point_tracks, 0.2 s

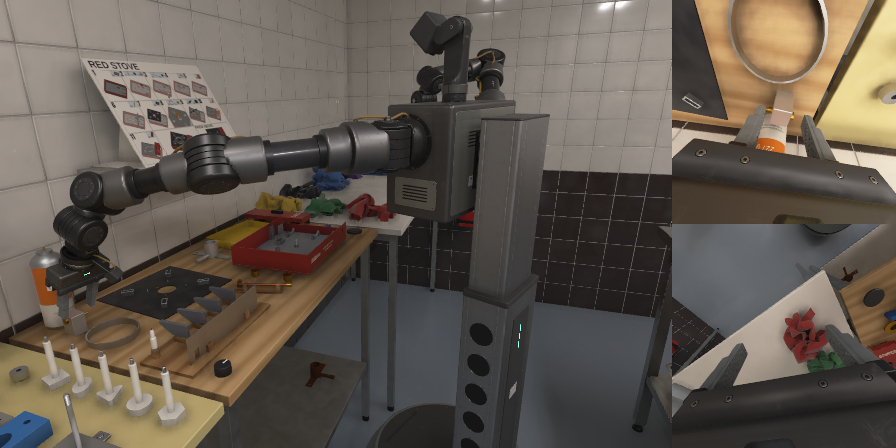R 311 -268 1646, -5 89 44, -69 29 -67, 110. L -574 182 938, -31 84 45, -46 28 -84, 51. Camera 513, -2 -95 -30
0: (419.4, 123.2, 1.592)
1: (424.1, 151.1, 1.689)
2: (405.4, 157.2, 1.602)
10: (78.5, 262.1, 0.885)
11: (60.5, 312.5, 0.909)
12: (91.5, 298.3, 0.968)

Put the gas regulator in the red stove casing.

0: (419.5, 123.2, 1.593)
1: (424.2, 151.1, 1.689)
2: (405.5, 157.2, 1.602)
10: (77.9, 264.4, 0.889)
11: (59.2, 314.1, 0.913)
12: (90.2, 300.0, 0.972)
